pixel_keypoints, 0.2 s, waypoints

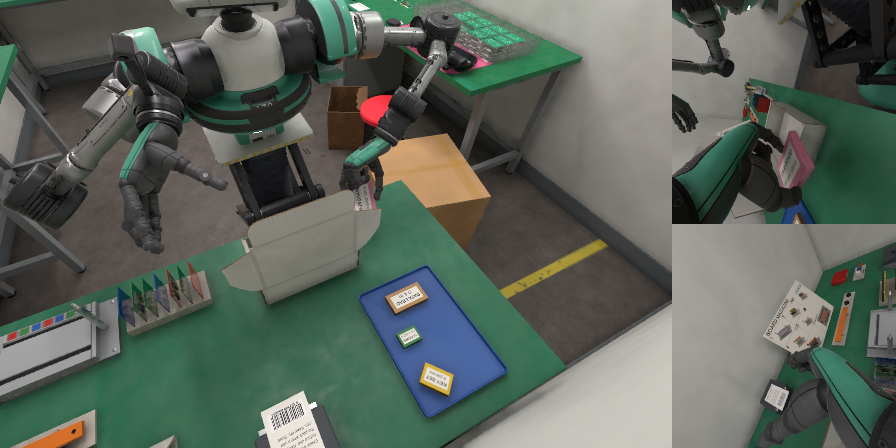R -202 -15 443, 71 70 -11, -70 68 -20, 96, tips 15 -12 123, 21 106 124, 4 106 125, -13 107 122, -28 104 102. L 61 -65 781, 8 95 32, 99 -9 4, 36, tips 15 -12 124, 15 -82 125, 6 -45 63, -10 -42 56, -22 -42 51. Base. Camera 692, -3 -63 -77

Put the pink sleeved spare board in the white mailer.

R292392500 L499398486514473490497477486t501484498i501515498m500500500r500500500l500500500 B500500500
